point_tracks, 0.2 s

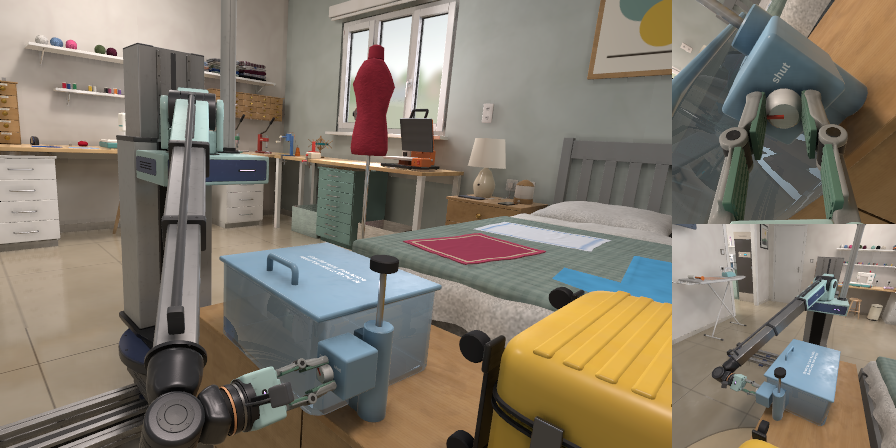R -24 238 650, 78 -7 62, 32 90 -30, 26. Camera 475, 6 -98 -20
0: (250.4, 400.4, 0.575)
1: (315.2, 360.0, 0.657)
2: (324.3, 389.5, 0.643)

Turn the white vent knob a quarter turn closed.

0: (250.4, 401.0, 0.575)
1: (317.1, 368.7, 0.654)
2: (322.3, 380.8, 0.645)
